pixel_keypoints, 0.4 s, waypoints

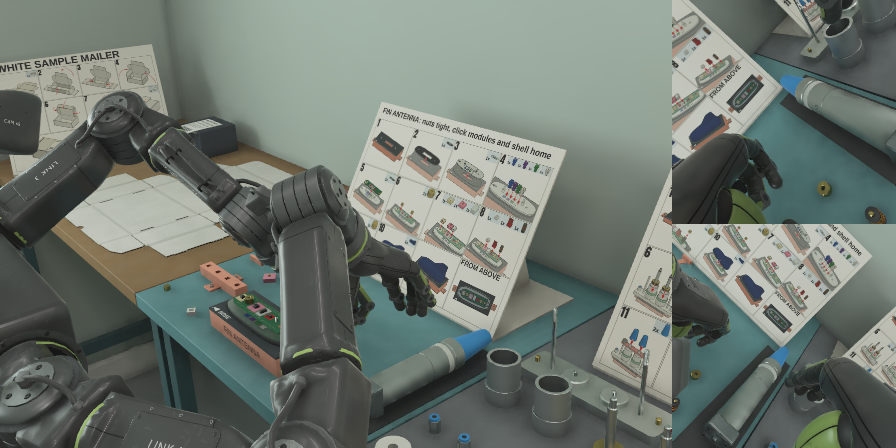R 45 119 950, 6 91 40, 68 -33 65, 96, tips 15 -12 123, 21 106 124, 4 106 125, -13 107 122, -28 104 102. L -1 157 1129, 5 92 39, -94 18 -30, 17, tips 17 -24 107, 17 -69 108, 6 -43 74, -10 -40 66, -21 -39 59. Base. Camera 641, -6 -92 -40

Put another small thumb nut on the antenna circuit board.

R532511500t500500500 L512592497503707496530697498i500499500m500500500r500500500l501501499 B501500500
